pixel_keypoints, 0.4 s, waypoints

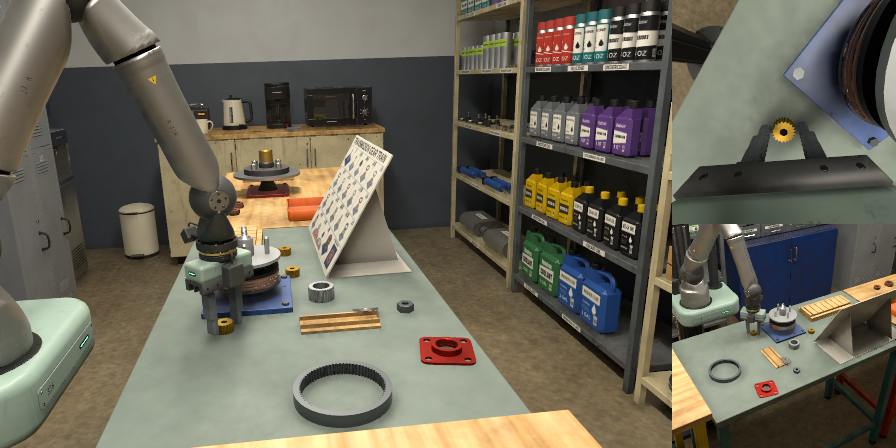R -195 171 947, 3 96 26, 62 -22 75, 42. Base. Camera 1247, -3 -96 -26

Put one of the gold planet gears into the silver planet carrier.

R383547501384647517393641485 B500500500
